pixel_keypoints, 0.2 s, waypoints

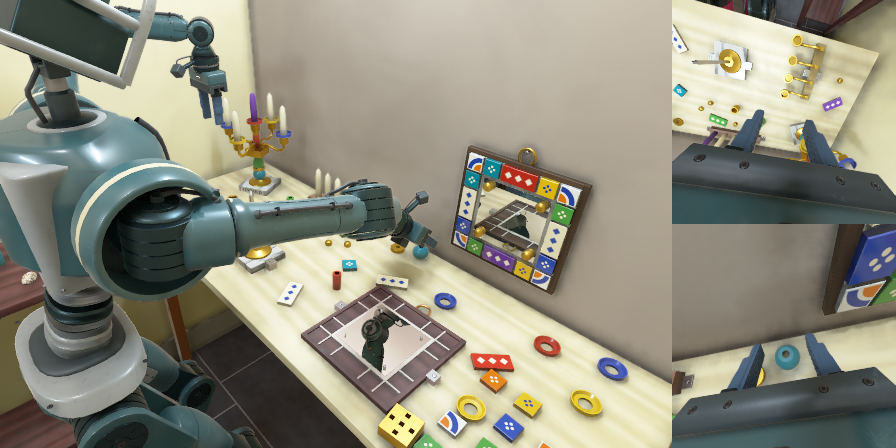R 229 37 1152, 57 27 78, 67 39 -63, 58. L -326 -285 1151, -1 85 53, -67 -40 63, 55. Base. Camera 707, 1 -85 -53

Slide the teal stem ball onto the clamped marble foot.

R564505506 L370269500370334500384344500
